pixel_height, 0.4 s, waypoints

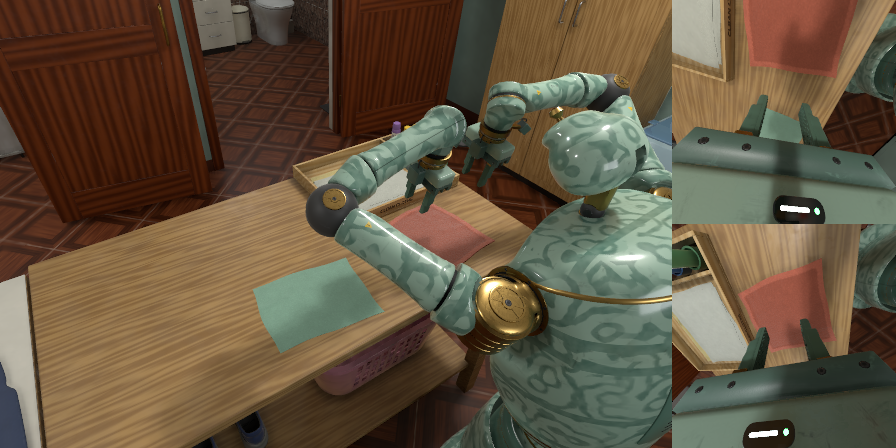R 351 590 897, -9 99 14, 53 16 -83, 44. L 191 590 790, -10 98 16, 53 18 -83, 44. Base. Camera 795, 0 64 77, 100 0 0

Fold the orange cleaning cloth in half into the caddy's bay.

R473174205 L416199206 B531496500
